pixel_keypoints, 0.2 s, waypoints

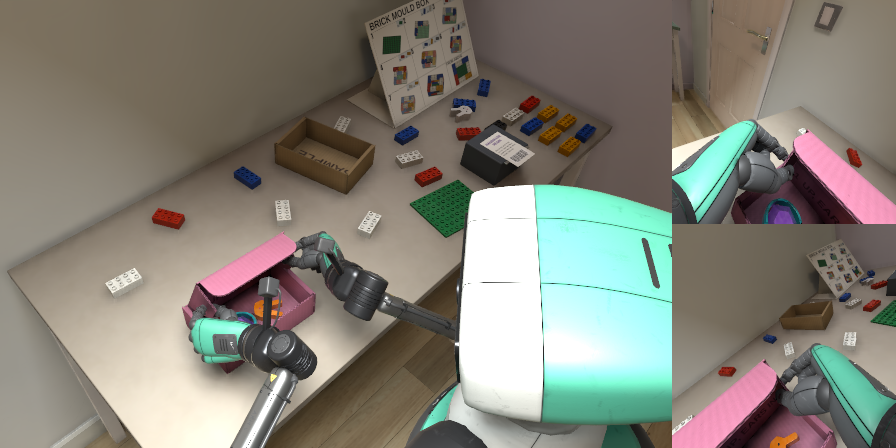R -90 61 1055, -82 17 54, 29 -69 66, 0, tips 13 43 124, 16 62 127, 7 45 63, -10 43 56, -22 42 51. L -216 149 976, -26 -22 94, 96 -15 23, 0, tips 16 -41 124, 17 -60 128, 6 -45 63, -10 -43 56, -22 -42 51. Base. Camera 945, 5 -69 -73

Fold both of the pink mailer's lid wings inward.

R509552533453577519455566520t504516494i504475491m500500500r500499500l501499501 L399689530386646521375652518t501484494i503526490m500500500r500500500l501501501 B500500500
